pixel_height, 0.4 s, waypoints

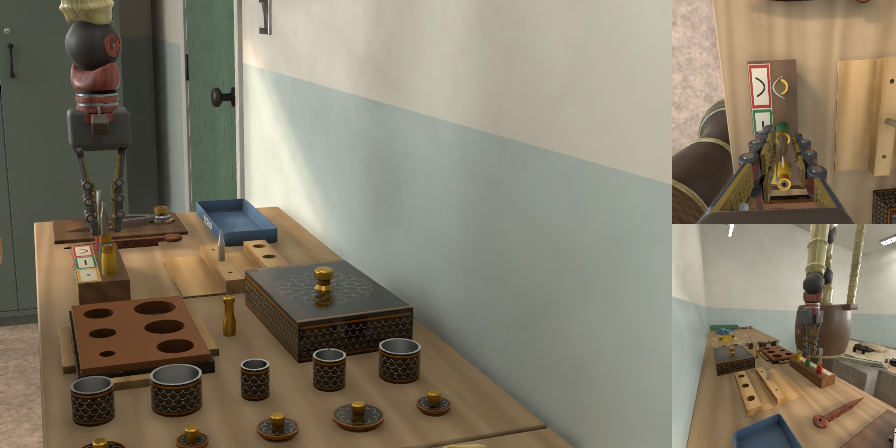R -368 340 1355, 1 100 1, 94 -1 33, 22. Camera 449, 0 25 97, 100 -1 0

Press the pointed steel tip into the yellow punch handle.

R107192153500500500538
